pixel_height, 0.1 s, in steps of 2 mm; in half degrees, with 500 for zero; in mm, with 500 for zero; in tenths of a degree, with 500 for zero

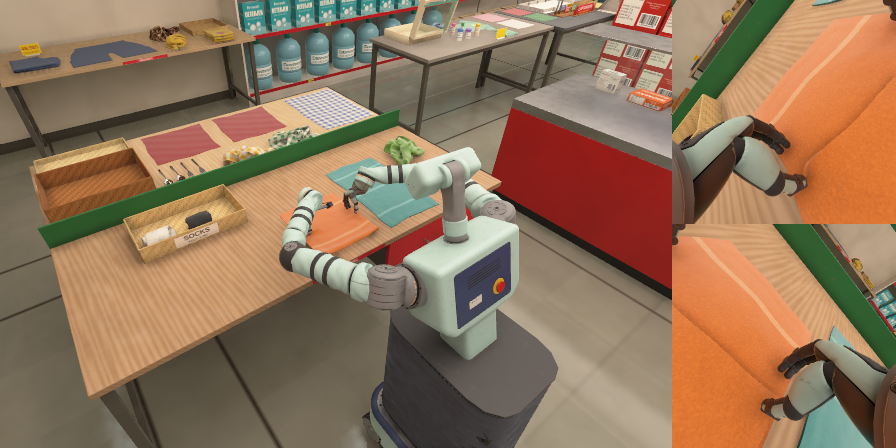R 68 1036 1343, 9 99 -13, -58 16 80, 40, tips 13 13 104, 18 66 105, 3 66 105. L -117 1036 1211, 9 99 -13, 57 -16 -80, 40, tips 13 -13 104, 18 -65 105, 4 -66 105. Base. Camera 1814, 0 64 77, 100 0 0

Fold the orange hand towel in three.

R349204395507500505500t500500500i500500500 L303224394507500505501t500500500i500500500 B500500500
